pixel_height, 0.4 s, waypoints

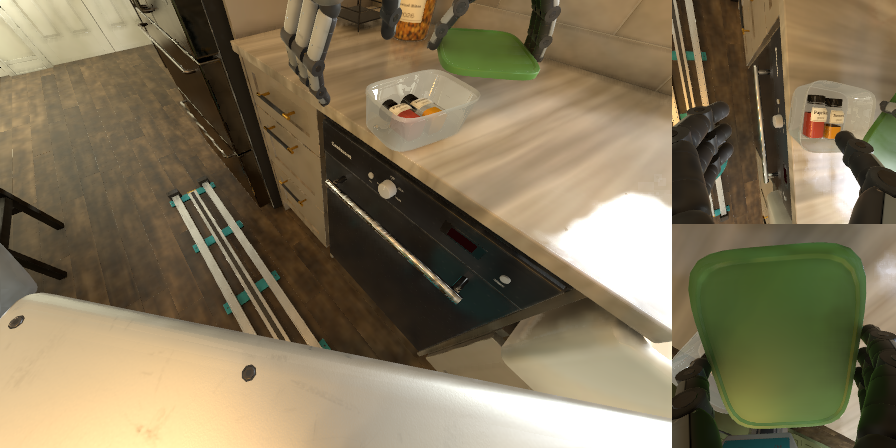R 248 142 465, 0 100 0, 98 0 -18, 126, tips 0 -81 142, 23 78 144, 0 78 144, -23 78 145. L 18 118 350, 15 89 42, 80 -36 47, 103, tips 0 61 145, 23 -60 147, 0 -60 147, -23 -60 147. Base. Camera 272, 0 82 57, 100 0 0

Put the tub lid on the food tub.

R483043129t500515506i500491503m500491503r500491504 L349054153500500500499t500500500i500500500m500499500r500500500 B489488523
